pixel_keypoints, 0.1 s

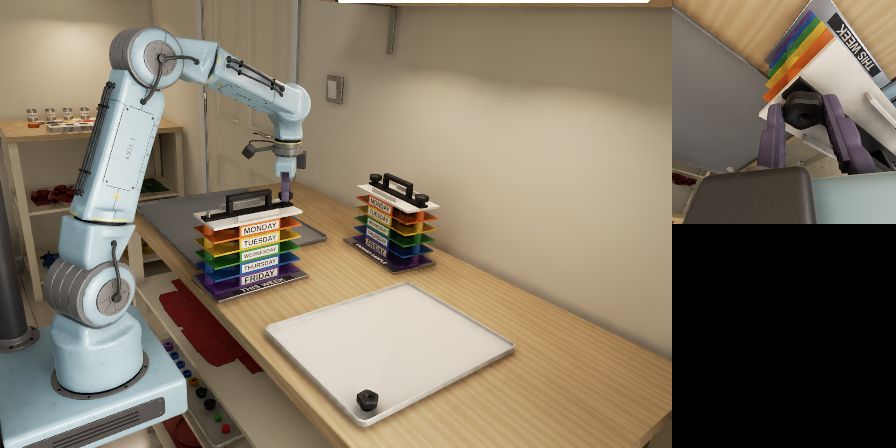R -115 -76 1173, -6 93 36, 2 36 -93, 31. Base. Camera 546, 6 -93 -36

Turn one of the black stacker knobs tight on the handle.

R454373500455449486450452512 B500500500
